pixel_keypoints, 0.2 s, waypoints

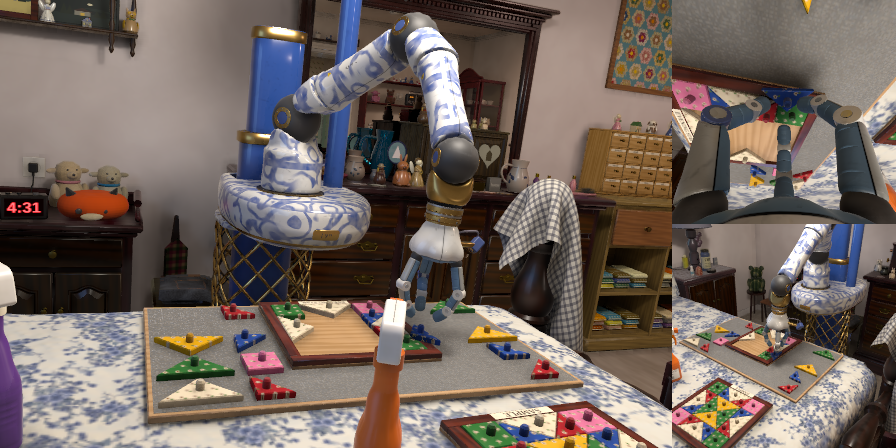R 147 142 959, -18 97 17, 2 17 -98, 36, tips 0 -26 147, 22 13 147, -22 13 147. Base. Camera 388, 10 -98 -20

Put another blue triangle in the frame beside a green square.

R600522499583617502589634497t500501500i500500500m499500500 B500500500
